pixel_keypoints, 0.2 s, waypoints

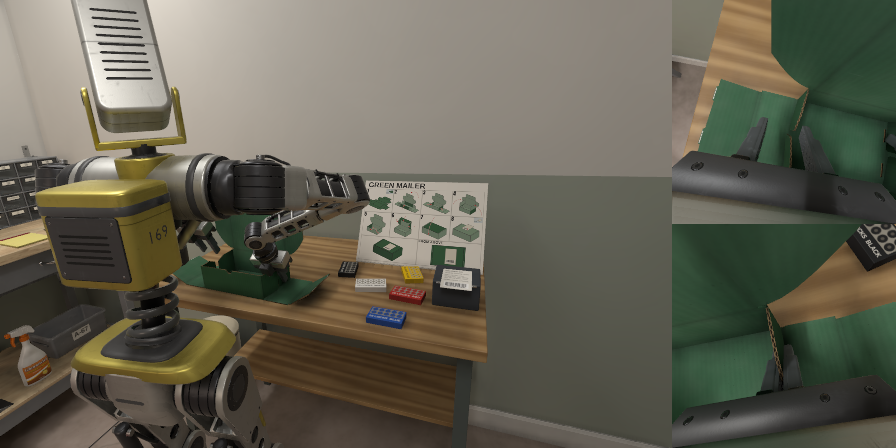R -169 170 1134, 24 66 72, 92 7 -38, 2. L -416 81 1186, 23 69 68, 92 8 -39, 45. Base. Camera 519, -5 -95 -30

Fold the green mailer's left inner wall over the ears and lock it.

R432546500445579499448579502 L350486521373532510357529510
